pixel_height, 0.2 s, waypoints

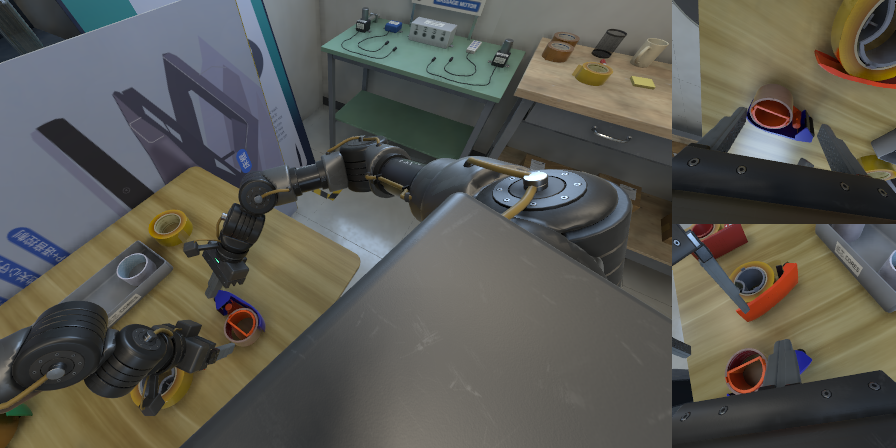R -302 628 240, -50 74 -45, -67 0 74, 0. L -280 629 131, 12 94 32, -94 0 34, 93. Base. Camera 757, 0 82 57, 100 0 0

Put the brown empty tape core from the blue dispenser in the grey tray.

R210291129500500500501 L207339127500500500500 B500500448
